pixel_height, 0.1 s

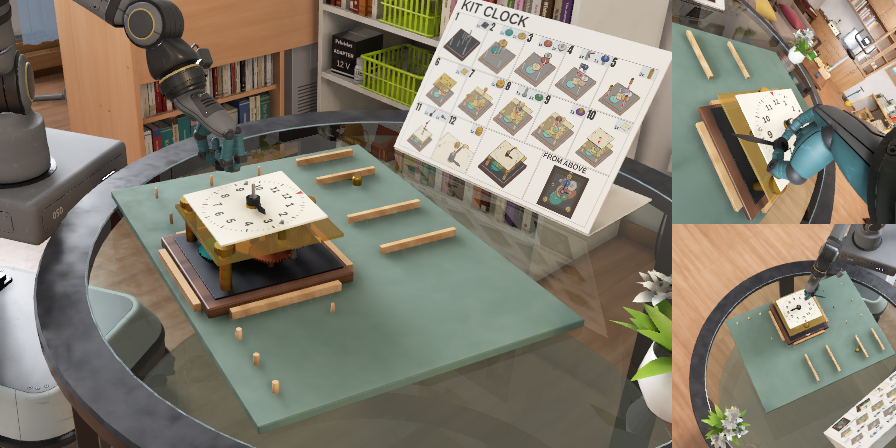R -145 518 1065, 0 100 1, 77 0 -64, 7, tips 15 25 91, 15 51 92, 6 38 54. Base. Camera 649, 1 49 87, 100 -3 0

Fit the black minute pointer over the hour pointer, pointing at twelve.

R227169140499525500493t500504499i501497499m500500500
